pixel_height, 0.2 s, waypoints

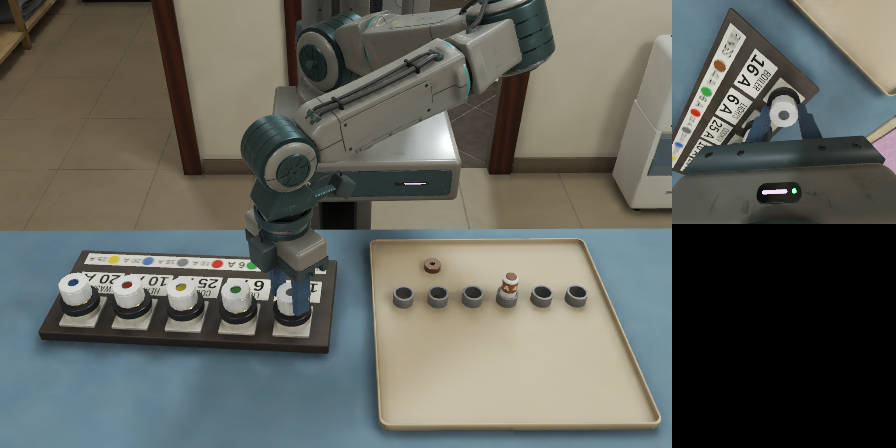R -68 634 619, 0 100 0, 65 0 -76, 37. Base. Camera 710, -1 64 77, 100 1 0

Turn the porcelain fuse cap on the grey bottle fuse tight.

R289294076500501500492 B500500500
